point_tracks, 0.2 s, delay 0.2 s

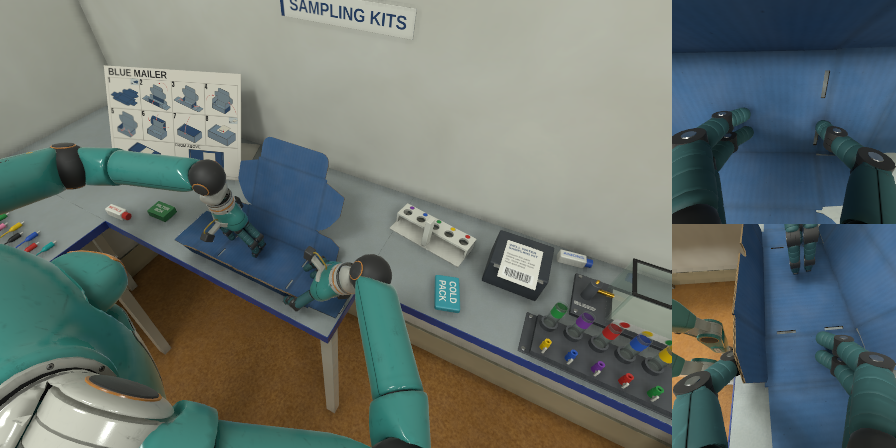R -78 136 825, -59 20 78, 53 -64 56, 70, tips 0 -44 146, 12 43 147, -12 43 147. L -232 46 932, 11 60 80, -84 -37 40, 71, tips 0 44 145, 12 -44 146, -12 -42 146. Base. Camera 724, -1 -69 -72
0: (331.3, 279.6, 0.731)
1: (287.7, 299.5, 0.799)
2: (311.3, 269.8, 0.850)
3: (0.000, -0.044, 0.146)
4: (0.012, 0.043, 0.147)
5: (-0.012, 0.043, 0.147)
10: (226.1, 211.8, 0.837)
11: (229.5, 234.6, 0.950)
12: (256.3, 248.6, 0.914)
13: (0.000, 0.044, 0.145)
14: (0.012, -0.044, 0.146)
15: (-0.012, -0.042, 0.146)
base: (0.000, 0.000, 0.000)

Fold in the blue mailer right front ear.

0: (335.6, 261.5, 0.753)
1: (291.9, 282.9, 0.819)
2: (314.3, 255.2, 0.871)
10: (226.1, 214.8, 0.843)
11: (229.6, 237.5, 0.956)
12: (255.7, 251.2, 0.921)
13: (0.000, 0.043, 0.146)
14: (0.012, -0.043, 0.147)
15: (-0.012, -0.043, 0.146)
